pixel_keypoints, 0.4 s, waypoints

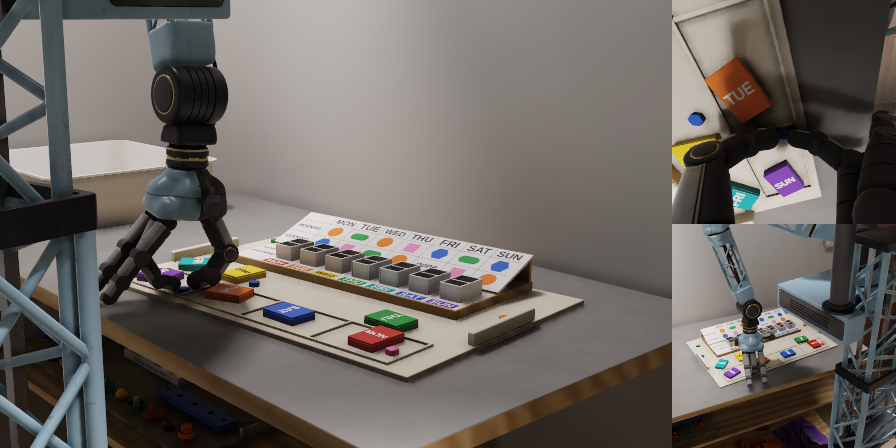R -221 92 1358, -6 98 19, -87 4 -49, 9, tips 0 -18 158, 30 116 164, 0 14 160, -30 118 163. Camera 1199, 0 -98 -22

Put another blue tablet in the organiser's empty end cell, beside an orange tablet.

R355463503359583502346584505t500502499i500496502m500496498r500499501
